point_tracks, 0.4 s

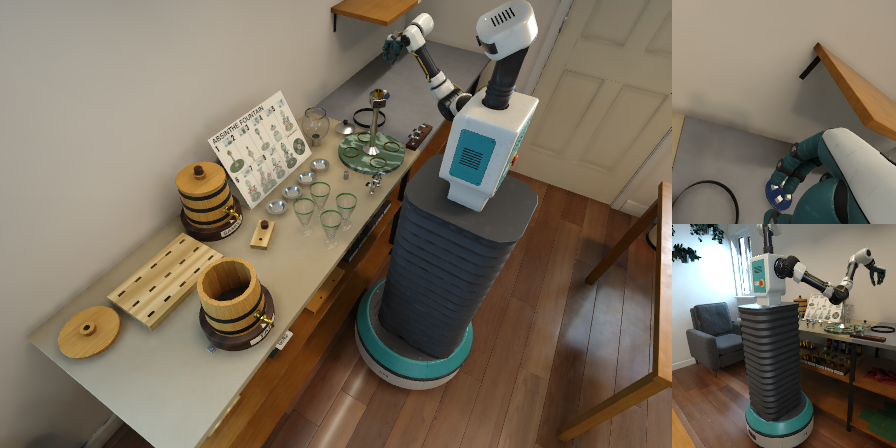R 229 -700 1614, -12 55 83, -50 -76 43, 21, tips 15 29 125, 24 65 125, 6 65 125, -10 40 66, -22 39 60. Base. Camera 1857, 3 -67 -74
0: (396.2, 30.7, 1.515)
1: (391.7, 60.8, 1.605)
2: (386.3, 55.3, 1.623)
3: (0.015, 0.029, 0.125)
4: (0.024, 0.065, 0.125)
5: (0.006, 0.065, 0.125)
6: (-0.010, 0.040, 0.066)
7: (-0.022, 0.039, 0.060)
base: (0.000, 0.000, 0.000)

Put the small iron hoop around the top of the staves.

0: (393.3, 52.2, 1.586)
1: (389.1, 79.8, 1.677)
2: (383.4, 74.4, 1.693)
4: (0.024, 0.065, 0.126)
7: (-0.021, 0.039, 0.060)
